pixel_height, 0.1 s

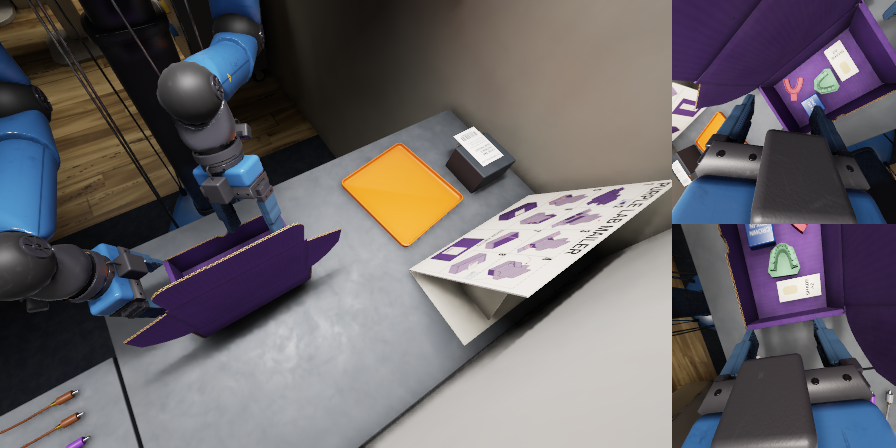R -268 566 159, 29 94 18, 53 0 -85, 80. L -104 491 250, 27 88 -38, -90 37 22, 80. Base. Camera 678, 7 88 46, 100 -8 0

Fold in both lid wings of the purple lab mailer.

R159286112 L255223227498526479500 B500500500
